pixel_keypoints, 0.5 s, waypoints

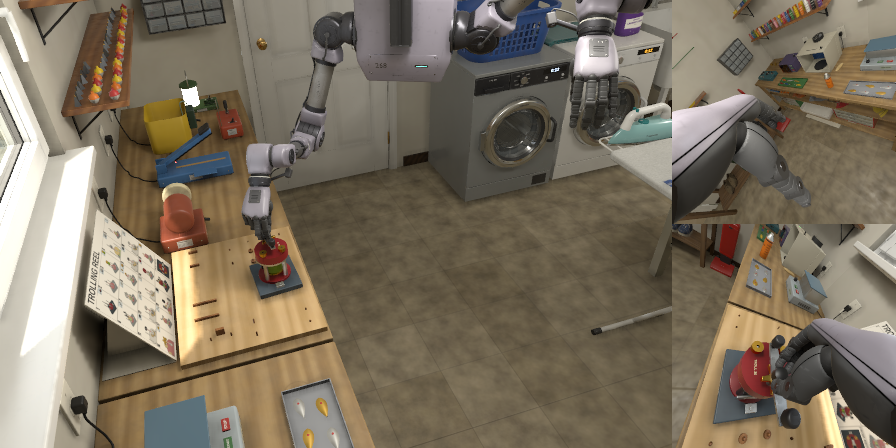R -202 25 1602, 8 80 59, -14 59 -79, 15, tips 15 30 124, 22 60 125, 5 60 125, -11 41 60, -27 38 55. L 480 -229 1092, 7 81 59, 24 -58 77, 96, tips 15 12 123, 26 -105 124, 5 -106 125, -16 -106 122, -40 -102 103. Base. Camera 1127, -7 -81 -59

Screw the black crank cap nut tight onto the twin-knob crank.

R424461500434510493427513508t502517495i499490497m500489495r500502496l500502496 L750239500 B500500500
